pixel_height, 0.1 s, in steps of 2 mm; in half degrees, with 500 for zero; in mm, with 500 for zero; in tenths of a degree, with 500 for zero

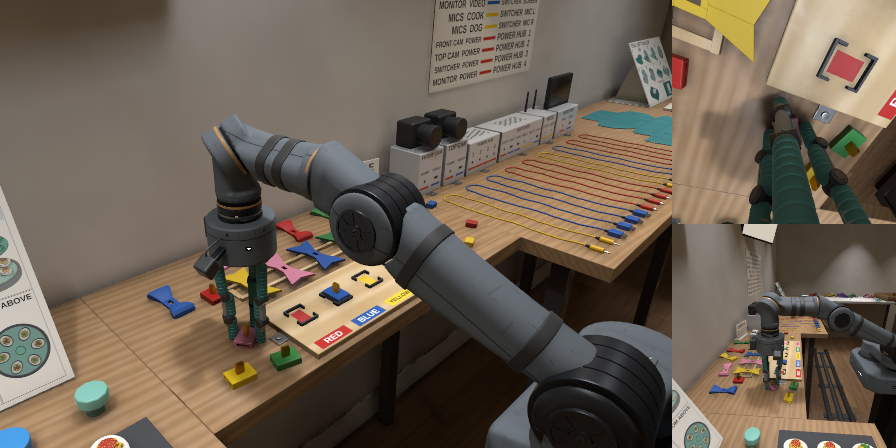R -136 507 690, 0 100 0, 94 0 33, 35. Base. Camera 1383, 0 43 91, 100 0 0

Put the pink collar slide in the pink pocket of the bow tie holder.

R248324440500500500495 B500500500
